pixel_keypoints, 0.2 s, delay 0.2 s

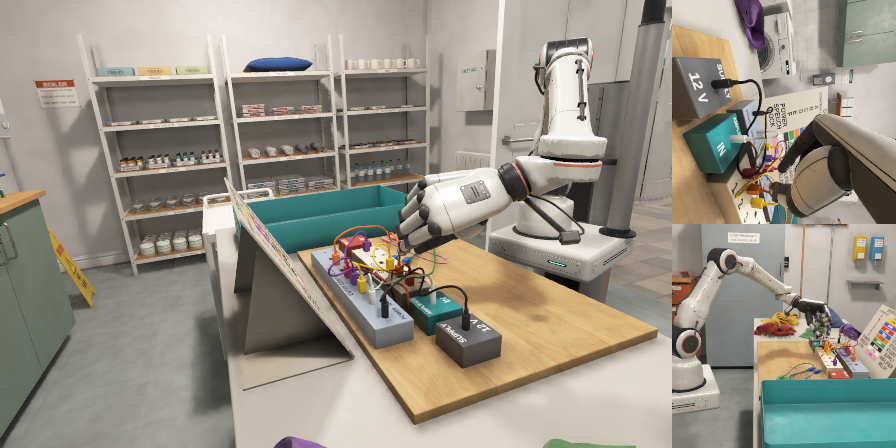R 148 45 691, -40 48 78, -88 4 -48, 6, tips 21 47 176, 22 86 178, 9 62 106, -14 57 93, -30 55 85. Base. Camera 388, -6 -96 -29

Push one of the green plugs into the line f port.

R613470566572525532567526530t500500500i500500500m500500500r500500500l500500499 B500500500
